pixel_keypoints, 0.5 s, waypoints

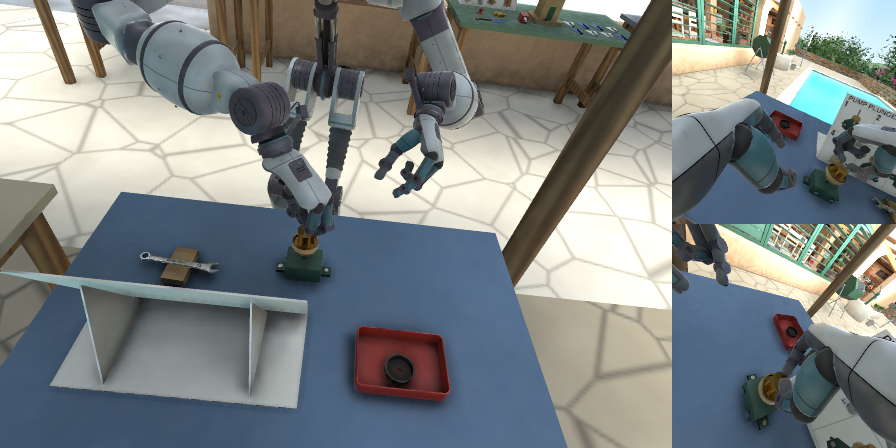R -61 8 811, -10 71 69, 69 55 -46, 0, tips 24 44 133, 27 72 135, 9 55 79. L 120 -93 862, -72 69 11, -52 -63 58, 26, tips 22 -26 153, 22 -90 155, 9 -54 92. Camera 716, 10 -71 -69

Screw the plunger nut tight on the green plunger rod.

R473436502470499505469510499t500507497i501494497m500501499 L595376500547425502561445498t500500500i500500500m500500499
